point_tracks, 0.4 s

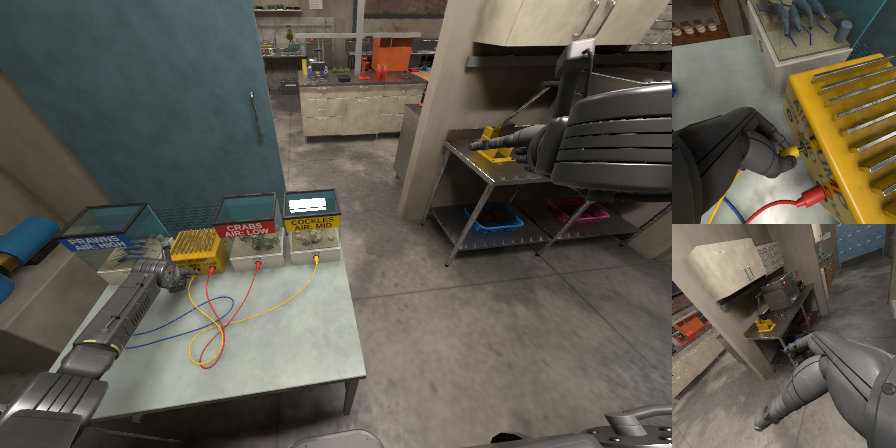R 265 -125 360, -28 -23 93, 96 -10 26, 81, tips 13 -10 103, 18 89 104, 3 90 105, -11 90 102, -24 88 86. L -482 170 755, 35 11 93, 86 -43 -28, 2, tips 12 -29 104, 13 -51 105, 6 -38 53, -8 -36 47, -18 -35 43. Base. Camera 684, 0 -73 -68
0: (604.1, 135.1, 0.248)
1: (474.8, 145.4, 0.347)
2: (523.1, 144.6, 0.373)
3: (0.013, -0.010, 0.103)
4: (0.018, 0.089, 0.104)
5: (0.003, 0.090, 0.105)
6: (-0.011, 0.090, 0.102)
7: (-0.024, 0.088, 0.086)
10: (152.5, 277.7, 0.643)
11: (194.3, 272.4, 0.752)
12: (189.8, 274.8, 0.758)
13: (0.012, -0.029, 0.104)
14: (0.013, -0.051, 0.105)
15: (0.006, -0.038, 0.053)
16: (-0.008, -0.036, 0.047)
17: (-0.018, -0.035, 0.043)
base: (0.000, 0.000, 0.000)

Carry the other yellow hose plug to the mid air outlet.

0: (602.8, 135.0, 0.249)
1: (474.4, 145.4, 0.348)
2: (522.6, 144.5, 0.374)
10: (154.2, 276.3, 0.646)
11: (195.4, 271.2, 0.755)
12: (191.3, 273.4, 0.761)
13: (0.018, -0.055, 0.092)
14: (0.019, -0.024, 0.092)
15: (0.005, -0.037, 0.054)
16: (-0.008, -0.035, 0.047)
17: (-0.018, -0.035, 0.042)
base: (0.000, 0.000, -0.001)
